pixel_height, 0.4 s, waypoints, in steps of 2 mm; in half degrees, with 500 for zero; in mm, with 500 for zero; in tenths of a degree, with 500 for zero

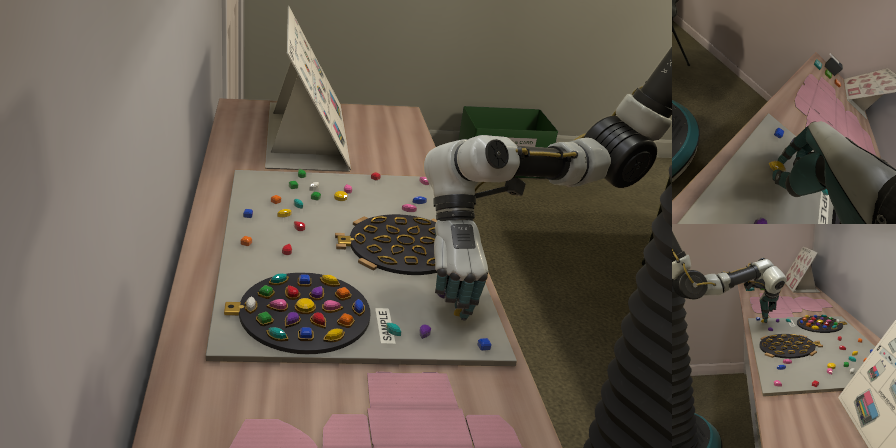R 243 670 960, 0 100 0, 13 0 -99, 2, tips 15 35 125, 15 59 126, 6 44 70, -9 40 62, -21 39 56. Base. Camera 1510, 3 49 87, 100 -6 0

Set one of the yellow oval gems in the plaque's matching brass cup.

R448265429500521500499t500508498i501491498m500500498r499501498l500501499 B500500500
